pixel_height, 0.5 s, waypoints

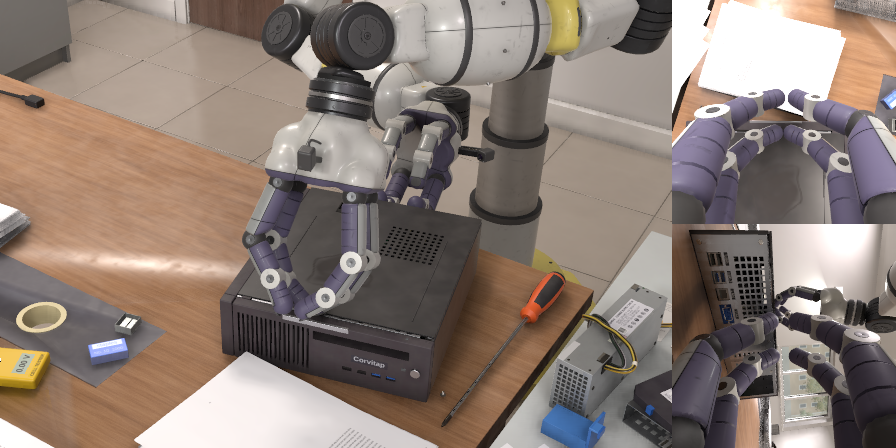R 116 825 1364, -31 -11 -94, 3 -99 10, 14, tips 30 -20 234, 29 20 234, -29 20 234, -29 -19 235. L -23 802 1043, -16 87 -47, -95 0 32, 3, tips 30 17 232, 29 -11 233, -29 -14 232, -29 12 232. Camera 930, 1 55 84, 100 -2 0

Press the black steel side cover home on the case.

R398186105500500500501t500500500i500500500m500500500r500500500 L303299128500500500497t500492497i500510496m500510496r500490496
